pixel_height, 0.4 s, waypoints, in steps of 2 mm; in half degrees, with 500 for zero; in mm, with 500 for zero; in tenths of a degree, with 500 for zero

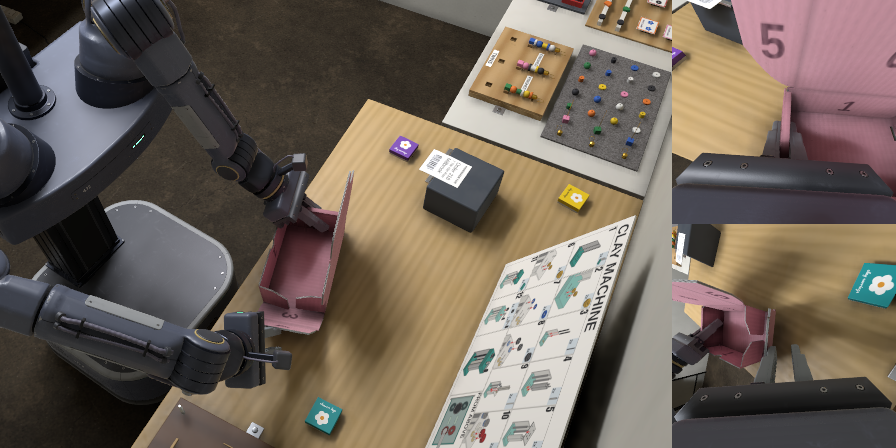R -103 1047 478, 36 79 49, 3 52 -85, 20. L -25 1091 748, 69 71 -14, -20 0 -98, 9. Base. Camera 1896, 0 83 56, 100 0 0

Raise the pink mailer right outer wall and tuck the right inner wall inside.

R277326431507503522534 L321222401500501499491 B500500500
